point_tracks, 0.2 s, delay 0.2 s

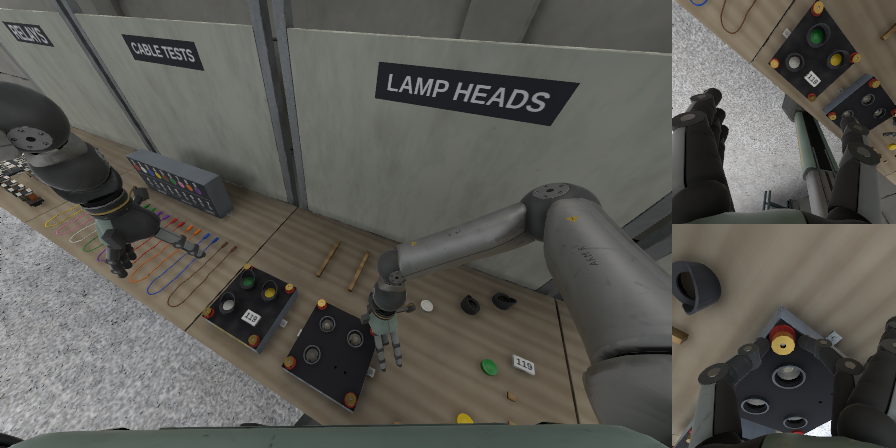R 122 322 685, 0 69 72, 28 69 -66, 32, tips 0 -26 145, 23 102 129, 0 24 147, -23 100 132. L -384 75 495, 0 69 72, 98 -13 13, 126, tips 0 76 145, 23 -74 147, 0 -74 147, -23 -74 147. Base. Camera 801, 0 -69 -73
0: (380.8, 312.4, 0.599)
1: (371.7, 319.9, 0.703)
2: (378.5, 337.1, 0.668)
3: (0.000, -0.026, 0.145)
4: (0.023, 0.102, 0.129)
5: (0.000, 0.024, 0.147)
6: (-0.023, 0.100, 0.132)
10: (124.0, 218.6, 0.408)
11: (196.2, 252.0, 0.504)
12: (124.7, 262.2, 0.485)
13: (0.000, 0.076, 0.145)
14: (0.023, -0.074, 0.147)
15: (0.000, -0.074, 0.147)
16: (-0.023, -0.074, 0.147)
base: (0.000, 0.000, 0.000)

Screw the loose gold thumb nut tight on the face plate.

0: (380.9, 312.3, 0.598)
1: (366.8, 324.8, 0.692)
2: (383.5, 331.7, 0.678)
4: (0.023, 0.103, 0.129)
6: (-0.023, 0.104, 0.128)
10: (124.0, 218.6, 0.408)
11: (196.2, 252.0, 0.503)
12: (124.7, 262.2, 0.485)
